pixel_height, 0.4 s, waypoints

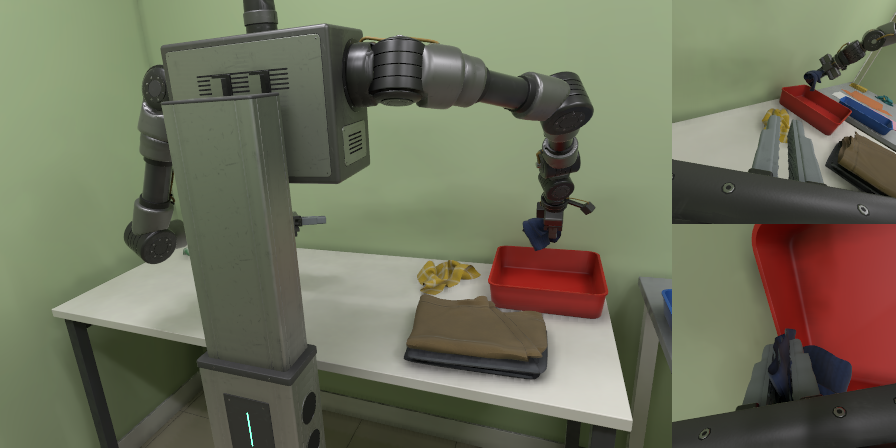R 603 481 1301, 23 84 49, -35 55 -76, 13. L -76 406 1351, 98 7 18, 18 -14 -97, 10. Base. Camera 636, -2 30 95, 100 8 0

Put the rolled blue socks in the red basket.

R550253077500500500493 L321219230500500500501 B500500500
